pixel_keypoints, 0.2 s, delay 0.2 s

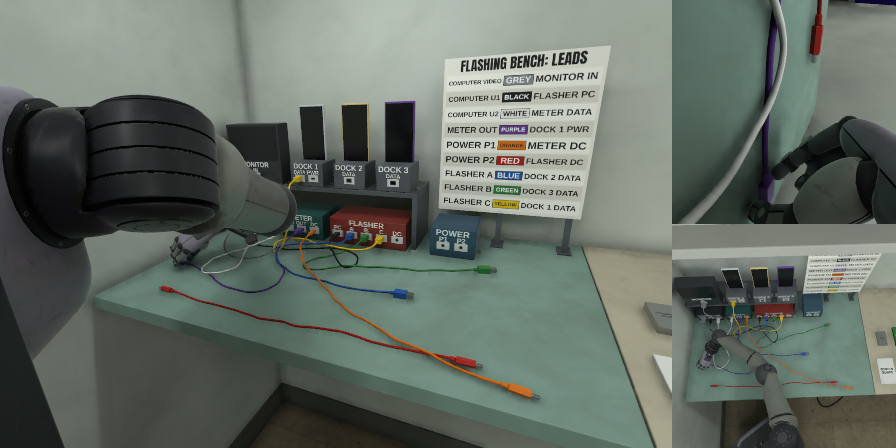R -361 85 886, -57 59 57, -51 30 -81, 12, tips 12 22 105, 13 57 105, 5 36 63, -8 34 55. Base. Camera 362, -5 -94 -33

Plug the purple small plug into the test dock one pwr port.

R366508501351550496344555506t501508500i501491500m500500499r500500499 B500500500
